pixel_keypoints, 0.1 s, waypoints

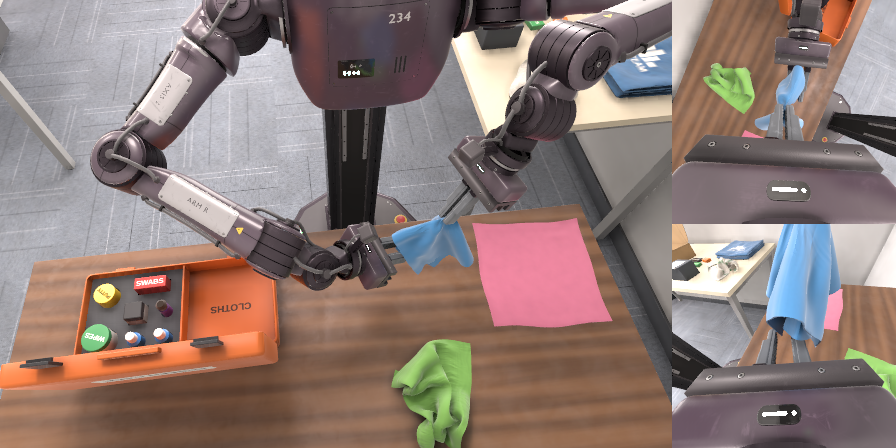R 135 44 856, 83 -12 54, 41 78 -47, 19. L 184 -16 735, -40 62 68, -42 -78 46, 3. Base. Camera 939, -2 -51 -86

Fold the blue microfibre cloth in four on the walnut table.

R519548499567527494573540505 L659405500607474501617494498 B500500500
